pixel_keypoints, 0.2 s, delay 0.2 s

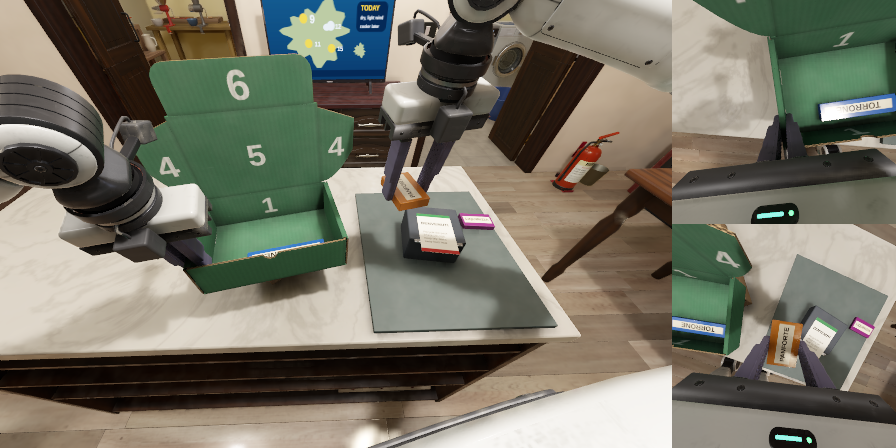R 119 -62 414, -3 58 81, 96 -19 18, 53. L -226 66 399, -5 51 86, 97 -18 16, 9. Base. Head -14 46. Camera 1346, 0 -70 -72

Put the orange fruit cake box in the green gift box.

R588343506547443508583435504 L321504497370555496357560500 B500500500 E501500
